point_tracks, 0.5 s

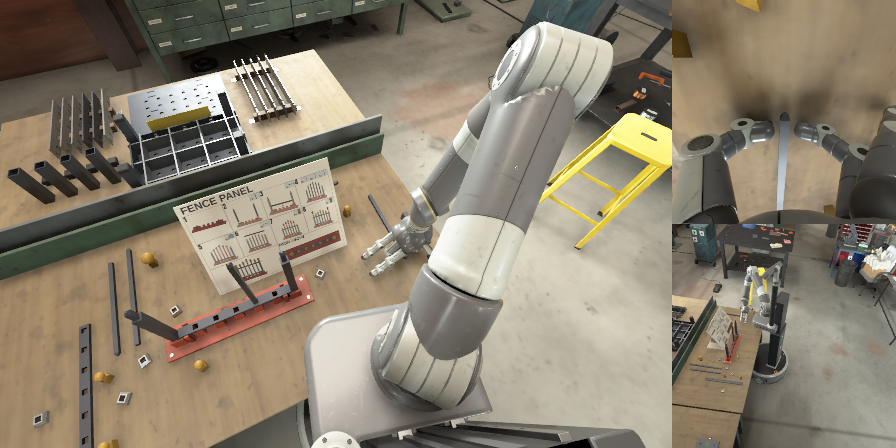R 217 96 982, -5 54 84, -92 29 -24, 24, tips 0 -24 156, 30 125 157, 0 23 160, -30 124 157. Base. Head -10 58. Camera 888, 0 -53 -85
0: (411.9, 233.7, 0.882)
1: (408.1, 250.6, 0.988)
2: (396.3, 254.9, 0.977)
3: (0.000, -0.024, 0.156)
4: (0.030, 0.125, 0.157)
5: (0.000, 0.023, 0.160)
6: (-0.030, 0.124, 0.157)
base: (0.000, 0.000, 0.000)
head: (-0.176, 1.014)

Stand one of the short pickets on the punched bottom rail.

0: (411.6, 234.0, 0.883)
1: (406.5, 251.4, 0.988)
2: (397.3, 254.7, 0.979)
3: (0.000, -0.020, 0.158)
4: (0.030, 0.124, 0.157)
5: (0.000, 0.016, 0.160)
